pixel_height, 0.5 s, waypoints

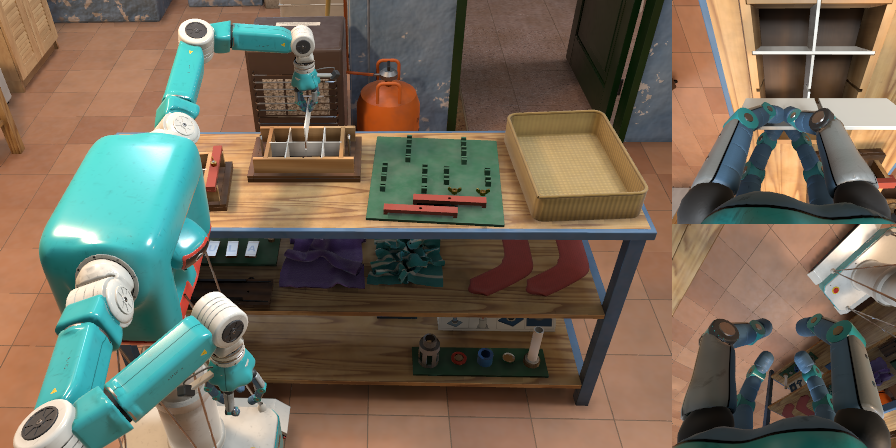R -214 1026 717, 0 100 0, 6 0 100, 34, tips 0 -24 123, 24 0 123, 0 24 123, -24 0 123. L -123 1064 1769, 1 100 1, 67 0 -74, 2, tips 0 7 123, 8 0 122, 0 -8 123, -8 0 123. Base. Camera 1240, -2 65 76, 100 4 0

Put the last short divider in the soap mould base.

R238398212500500500501t500500500i500500500m500500500r499500500 L308106174500500500498t500474481i468500470m499534470r533500471 B484500500
